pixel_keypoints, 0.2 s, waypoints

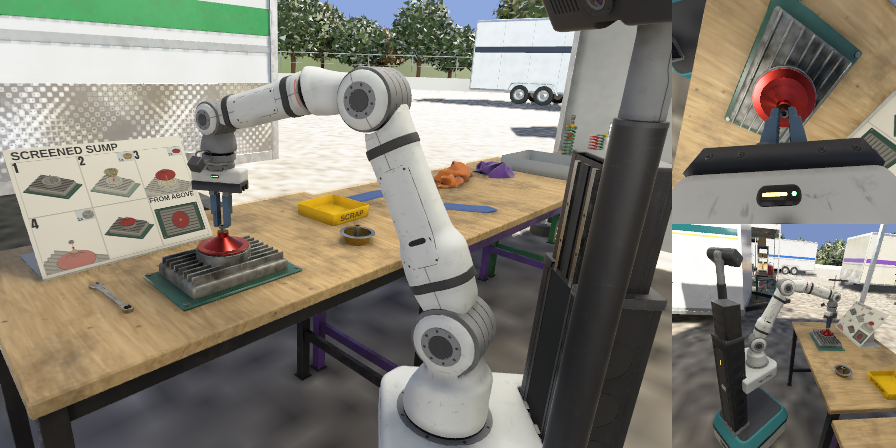R -252 -6 1024, -3 95 32, -98 -9 18, 12. Base. Camera 461, 3 -95 -32

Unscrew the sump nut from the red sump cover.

R383414500391492504382493494
